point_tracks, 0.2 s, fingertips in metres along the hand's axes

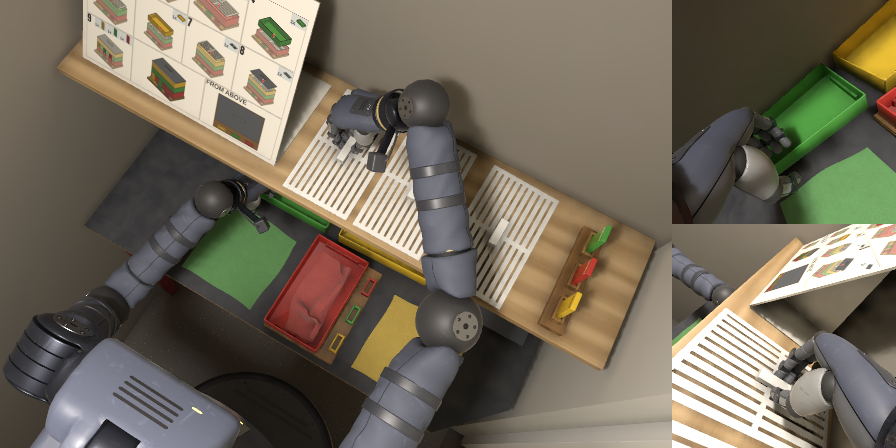R 22 -139 1050, -3 34 94, -86 -48 15, 9, tips 15 34 124, 20 58 126, 4 58 125, -12 52 122, -28 54 110. L -168 -52 1382, -2 34 94, -58 76 -29, 34, tips 15 -22 124, 21 -72 125, 4 -72 125, -13 -72 122, -28 -74 110. Base. Camera 2115, 3 -35 -94
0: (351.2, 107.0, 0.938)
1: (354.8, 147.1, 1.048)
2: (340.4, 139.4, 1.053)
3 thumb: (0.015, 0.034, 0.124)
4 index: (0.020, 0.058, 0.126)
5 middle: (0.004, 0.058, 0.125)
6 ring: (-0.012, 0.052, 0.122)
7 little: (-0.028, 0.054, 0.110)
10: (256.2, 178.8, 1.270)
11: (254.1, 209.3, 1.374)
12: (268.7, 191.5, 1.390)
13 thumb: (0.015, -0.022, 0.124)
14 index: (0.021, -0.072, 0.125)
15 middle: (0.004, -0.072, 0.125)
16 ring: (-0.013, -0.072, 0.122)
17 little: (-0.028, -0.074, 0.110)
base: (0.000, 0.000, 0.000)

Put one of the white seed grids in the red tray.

0: (351.2, 104.0, 0.928)
1: (352.6, 143.5, 1.039)
2: (342.6, 138.2, 1.042)
3 thumb: (0.017, 0.052, 0.118)
4 index: (0.020, 0.046, 0.121)
5 middle: (0.004, 0.053, 0.123)
7 little: (-0.028, 0.053, 0.110)
10: (256.3, 178.7, 1.270)
11: (254.1, 209.2, 1.375)
12: (268.7, 191.4, 1.390)
17 little: (-0.028, -0.074, 0.109)
